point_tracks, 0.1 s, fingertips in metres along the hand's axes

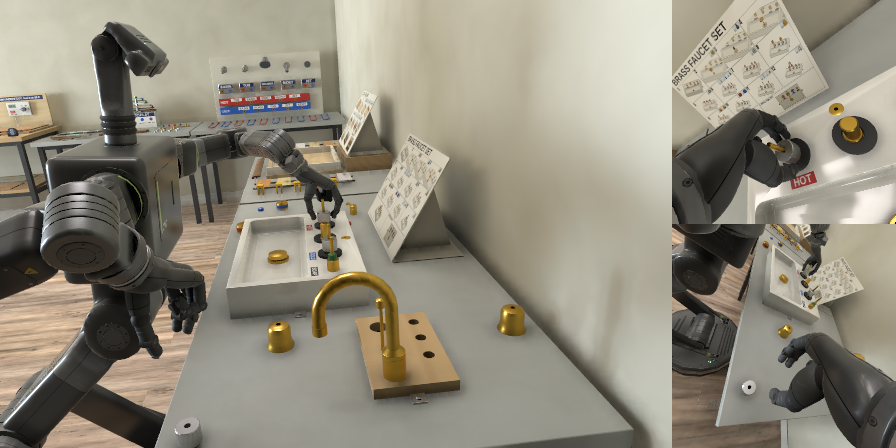R -224 150 646, 7 94 34, 30 -34 89, 42, tips 15 18 124, 24 76 125, 6 76 125, -10 40 66, -22 39 60. L -34 -28 1318, 6 94 33, -97 13 -19, 39, tips 15 -20 124, 24 -74 125, 6 -74 125, -9 -40 66, -21 -39 60. Base. Camera 519, -6 -94 -33
0: (150.4, 252.4, 0.605)
1: (153.4, 347.7, 0.618)
2: (181.6, 322.1, 0.673)
3 thumb: (0.015, 0.018, 0.124)
4 index: (0.024, 0.076, 0.125)
5 middle: (0.006, 0.076, 0.125)
6 ring: (-0.010, 0.040, 0.066)
7 little: (-0.022, 0.039, 0.060)
10: (319.5, 170.1, 1.279)
11: (312.0, 214.3, 1.312)
12: (333.0, 211.6, 1.323)
13 thumb: (0.015, -0.020, 0.124)
14 index: (0.024, -0.074, 0.125)
15 middle: (0.006, -0.074, 0.125)
16 ring: (-0.009, -0.040, 0.066)
17 little: (-0.021, -0.039, 0.060)
base: (0.000, 0.000, 0.000)

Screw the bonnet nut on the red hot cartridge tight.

0: (150.8, 252.8, 0.605)
1: (153.9, 347.9, 0.618)
2: (181.9, 322.4, 0.673)
3 thumb: (0.015, 0.019, 0.124)
4 index: (0.023, 0.075, 0.125)
7 little: (-0.021, 0.039, 0.060)
10: (319.8, 170.1, 1.279)
11: (315.1, 214.9, 1.306)
12: (330.3, 211.1, 1.330)
13 thumb: (0.015, -0.025, 0.124)
14 index: (0.024, -0.069, 0.125)
15 middle: (0.006, -0.069, 0.125)
17 little: (-0.021, -0.039, 0.059)
